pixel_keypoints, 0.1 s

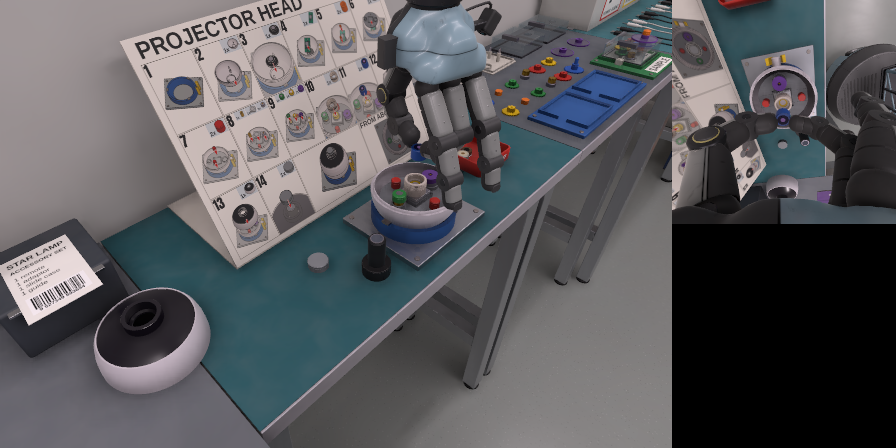R 108 -98 585, 4 75 66, 51 55 -66, 13, tips 0 -20 158, 30 95 176, 0 16 160, -30 97 176. Camera 439, -4 -75 -66

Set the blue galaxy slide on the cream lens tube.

R590251503576383496586393511t500505498i500500500m500493497
